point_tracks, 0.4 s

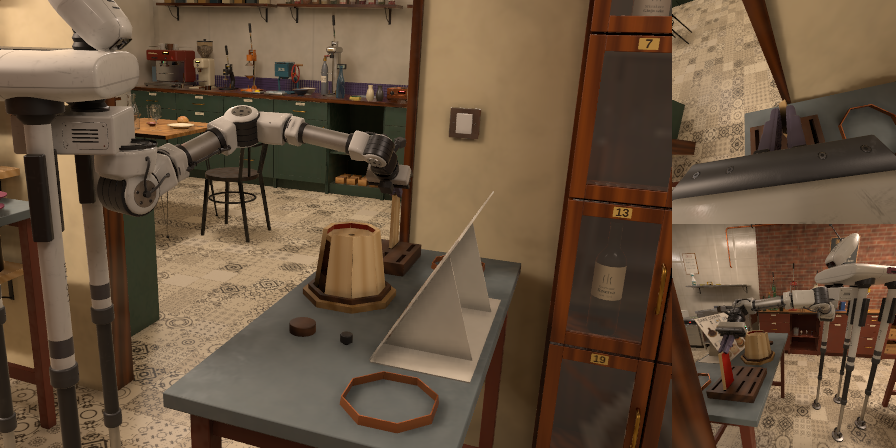R 166 -88 1769, 27 41 87, 93 12 -35, 9. Base. Camera 587, 3 -96 -27
0: (386.3, 170.1, 1.665)
1: (390.0, 190.6, 1.774)
2: (400.0, 191.7, 1.764)
base: (0.000, 0.000, 0.000)

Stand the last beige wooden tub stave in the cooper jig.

0: (376.4, 149.9, 1.648)
1: (388.6, 172.8, 1.749)
2: (395.1, 173.7, 1.739)
